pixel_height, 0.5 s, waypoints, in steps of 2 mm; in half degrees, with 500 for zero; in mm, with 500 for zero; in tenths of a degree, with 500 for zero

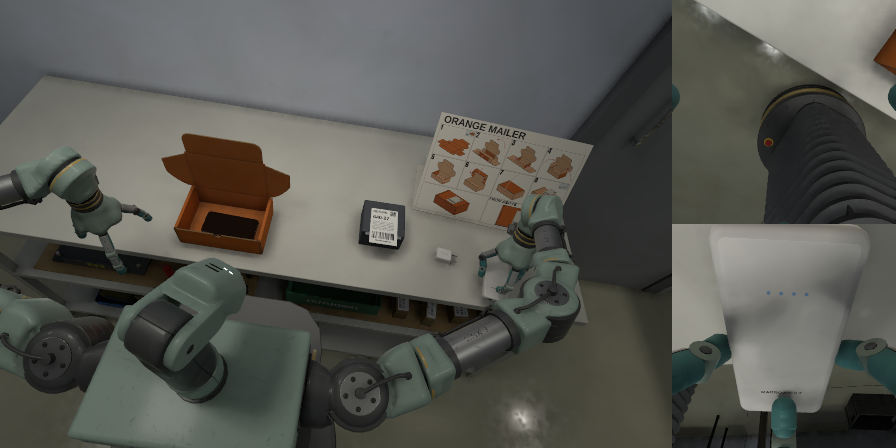R 515 893 424, -7 95 -30, 74 -16 -66, 59, tips 0 -45 146, 35 25 146, -21 12 143. L -434 805 452, 0 100 0, 61 0 79, 142, tips 0 83 146, 71 -41 146, -70 -40 146. Base. Camera 1754, 8 84 54, 100 -9 0

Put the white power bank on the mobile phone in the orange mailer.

R473271441502510499485t500513498i489482496m500500500 L116239474500500500500t500499500i500501500m500500500 B500500500
